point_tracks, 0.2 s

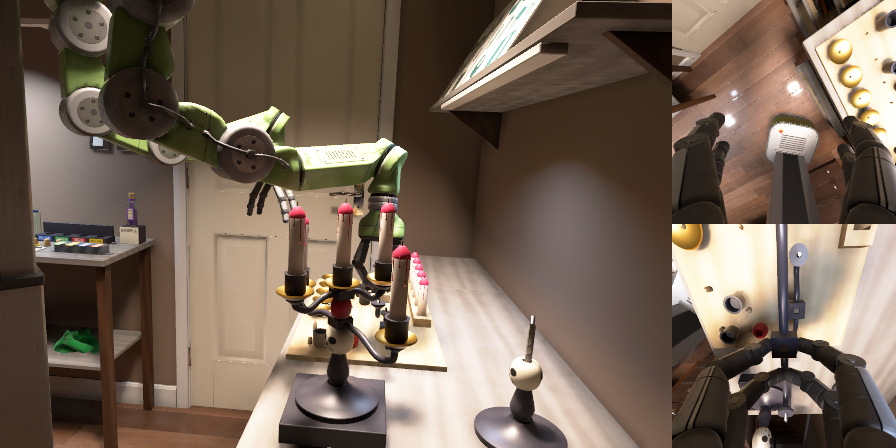R 85 124 937, -6 100 -3, 100 6 -8, 22, tips 19 -18 147, 18 20 146, -18 6 142, -18 -5 142. L -182 -28 1324, -4 98 17, 77 14 -62, 126, tips 18 74 147, 18 -74 147, -18 -74 147, -18 74 147. Base. Camera 1217, 4 -98 -17
0: (380.5, 225.2, 0.940)
1: (366.7, 284.0, 0.939)
2: (387.7, 285.4, 0.935)
3: (0.019, -0.018, 0.147)
4: (0.018, 0.020, 0.146)
5: (-0.018, 0.006, 0.142)
6: (-0.018, -0.005, 0.142)
10: (271.8, 170.9, 1.304)
11: (289.2, 216.6, 1.279)
12: (254.0, 210.0, 1.370)
13: (0.018, 0.074, 0.147)
14: (0.018, -0.074, 0.147)
15: (-0.018, -0.074, 0.147)
16: (-0.018, 0.074, 0.147)
base: (0.000, 0.000, 0.000)

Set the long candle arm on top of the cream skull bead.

0: (397.0, 219.9, 0.880)
1: (386.0, 282.8, 0.877)
2: (400.8, 283.9, 0.874)
3: (0.019, -0.003, 0.141)
4: (0.018, -0.002, 0.138)
5: (-0.018, -0.001, 0.138)
6: (-0.018, 0.002, 0.138)
10: (271.9, 171.0, 1.304)
11: (289.2, 216.7, 1.279)
12: (254.1, 210.1, 1.370)
